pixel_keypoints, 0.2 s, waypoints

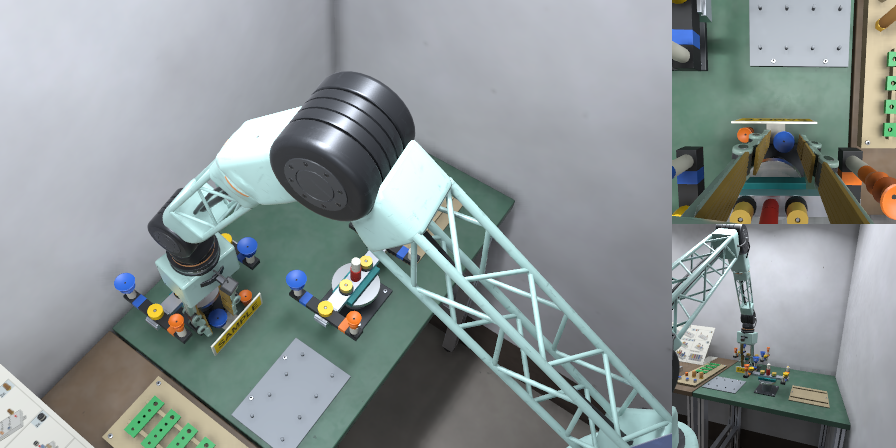R -242 184 1395, 1 55 84, -70 60 -39, 54. Base. Camera 1312, -1 -55 -84

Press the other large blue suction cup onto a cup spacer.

R370593502394617502366652502 B500500500
